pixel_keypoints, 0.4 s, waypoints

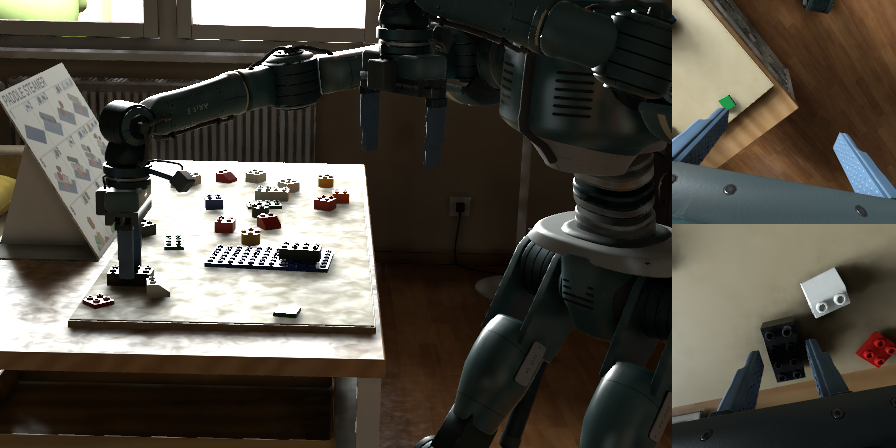R -301 60 1638, -2 97 25, -1 25 -97, 45. L 81 -95 1416, -2 97 25, 61 21 -77, 110. Base. Camera 520, 2 -97 -25

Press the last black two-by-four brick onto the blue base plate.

R293447501299557501291576501 L566244500 B499500500
